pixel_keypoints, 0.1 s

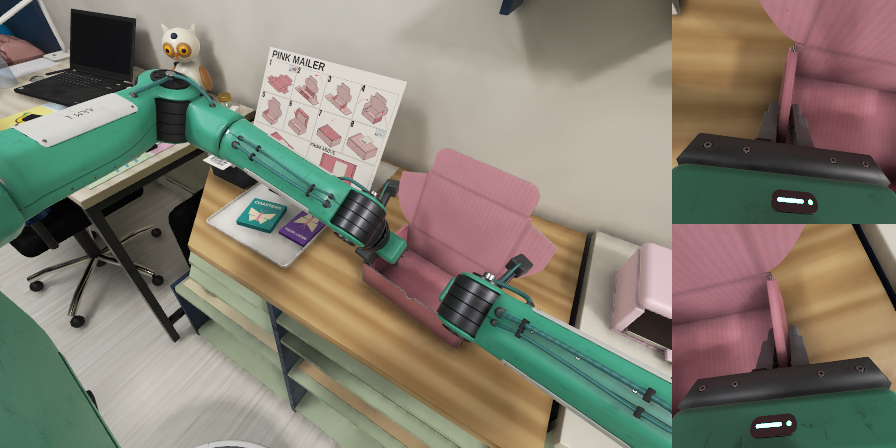R 269 161 633, 42 25 87, 72 50 -49, 14. L 113 60 725, 38 33 86, 72 49 -50, 16. Base. Camera 575, 1 -72 -70

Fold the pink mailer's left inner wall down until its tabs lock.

R634636531634627524650644524 L533517508557540510546530505 B500500500
